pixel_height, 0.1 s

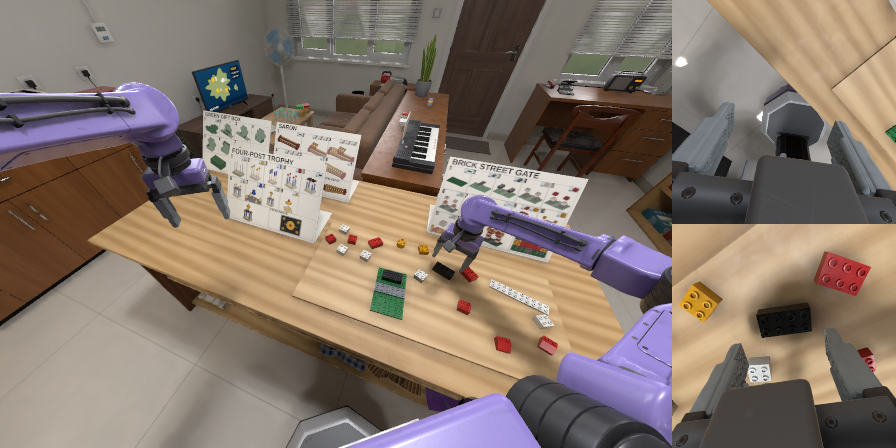R 363 585 430, 0 100 0, 76 0 -65, 77. L -300 336 367, 0 100 0, 97 0 25, 94. Base. Camera 670, 0 70 71, 100 0 0

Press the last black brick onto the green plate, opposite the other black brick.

R449259085500502500500 L200215335 B500500500
